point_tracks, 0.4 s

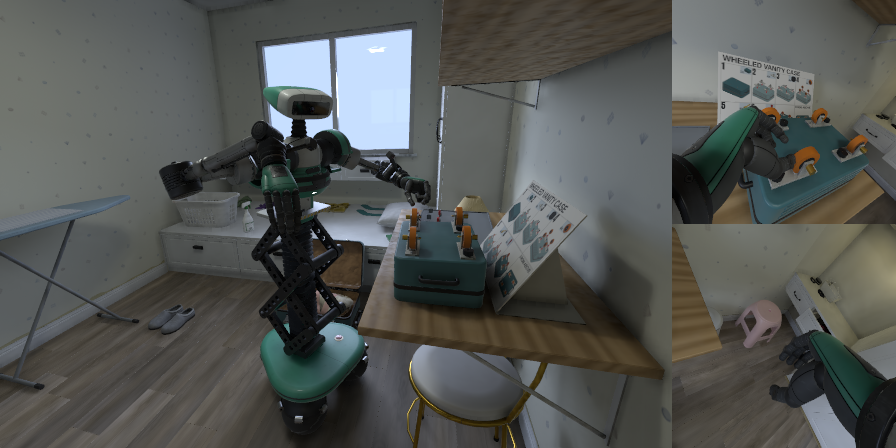R -104 -2 744, 5 95 30, 34 27 -90, 42, tips 15 18 125, 21 75 125, 4 76 125, -12 76 122, -28 78 109. L 278 -74 1089, -16 77 -61, -92 10 37, 10, tips 15 -29 124, 15 -65 125, 6 -43 74, -10 -40 66, -21 -39 60. Base. Camera 1336, -4 -95 -30
0: (284.8, 170.3, 0.707)
1: (287.2, 218.9, 0.772)
2: (293.0, 226.1, 0.716)
3: (0.015, 0.018, 0.125)
4: (0.021, 0.075, 0.125)
5: (0.004, 0.076, 0.125)
6: (-0.012, 0.076, 0.122)
7: (-0.028, 0.078, 0.109)
10: (417.5, 176.9, 1.163)
11: (412.7, 201.7, 1.095)
12: (421.8, 200.6, 1.083)
13: (0.015, -0.029, 0.124)
14: (0.015, -0.065, 0.125)
15: (0.006, -0.043, 0.074)
16: (-0.010, -0.040, 0.066)
17: (-0.021, -0.039, 0.060)
base: (0.000, 0.000, 0.000)

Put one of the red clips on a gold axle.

0: (284.9, 170.4, 0.707)
1: (287.3, 218.9, 0.772)
2: (293.0, 226.1, 0.716)
3: (0.015, 0.019, 0.124)
10: (411.4, 182.4, 1.188)
11: (411.6, 203.2, 1.101)
12: (420.6, 202.6, 1.098)
13: (0.016, -0.029, 0.125)
14: (0.015, -0.065, 0.126)
